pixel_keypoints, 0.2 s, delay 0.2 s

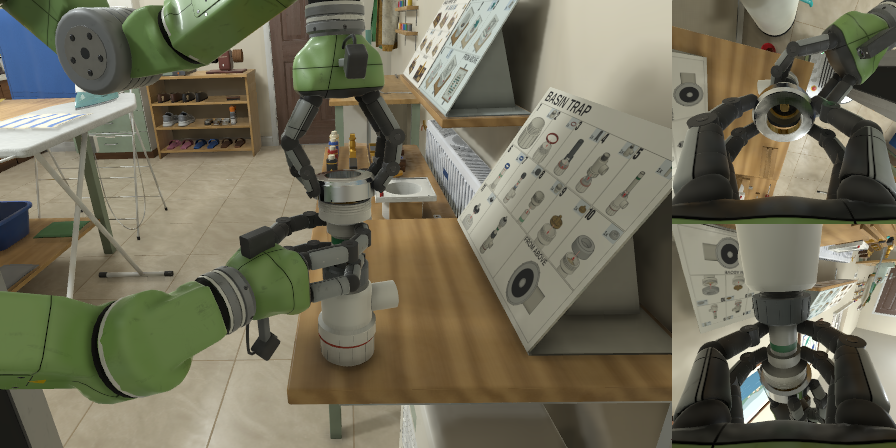R 7 18 549, 67 -32 67, -74 -24 63, 25, tips 18 -21 145, 18 20 145, -18 24 146, -18 -25 146. L 8 -50 529, 5 95 31, -98 11 -15, 56, tips 18 36 146, 18 -36 146, -18 -35 146, -18 35 146. Base. Camera 394, -3 -92 -40

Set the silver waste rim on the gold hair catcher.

R425584500515527509495517492t500528486i500461478m500456476r500545475 L501272483480444496534437491t499475493i501537487m501537487r501464488 B500500500
